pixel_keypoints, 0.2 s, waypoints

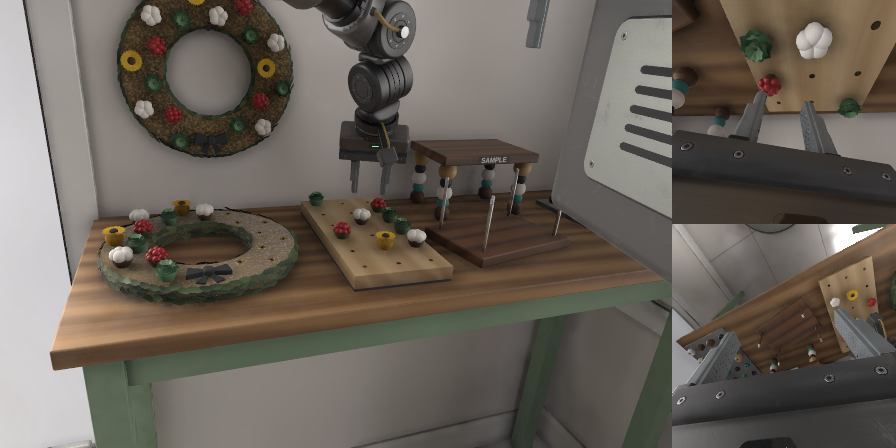R 290 -215 563, -5 93 37, -100 -2 -10, 110. L 60 -69 865, -3 69 73, -100 -8 3, 40. Camera 328, 5 -93 -37

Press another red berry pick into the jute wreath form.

R771097500 L549359506526440506560443504
